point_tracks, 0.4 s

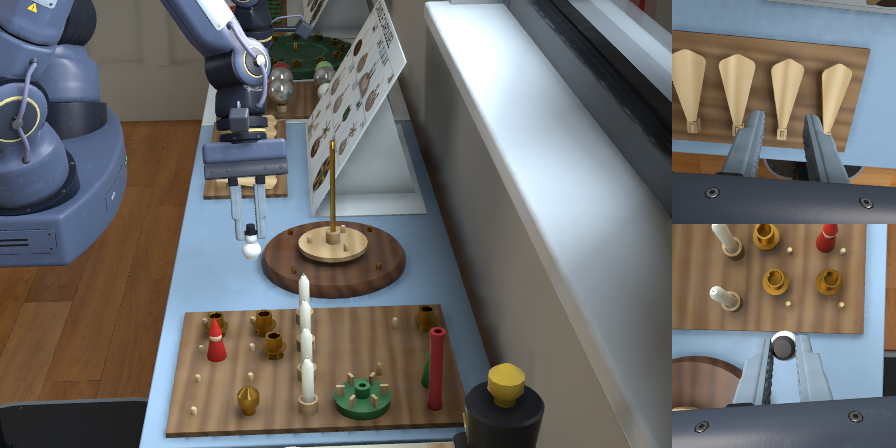R -116 9 1386, 8 100 2, -99 8 -14, 17. L -139 -198 1797, 1 90 44, 6 44 -89, 30. Base. Camera 743, -1 -90 -44
0: (242.5, 141.2, 1.383)
1: (263.1, 228.7, 1.388)
2: (235.7, 230.9, 1.383)
10: (252.7, 43.7, 1.744)
11: (255.4, 115.2, 1.775)
12: (255.8, 105.4, 1.820)
base: (0.000, 0.000, 0.000)

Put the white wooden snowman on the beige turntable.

0: (264.8, 111.6, 1.481)
1: (282.5, 193.5, 1.487)
2: (259.8, 195.2, 1.482)
10: (252.7, 43.8, 1.744)
11: (255.4, 115.4, 1.775)
12: (255.8, 105.5, 1.820)
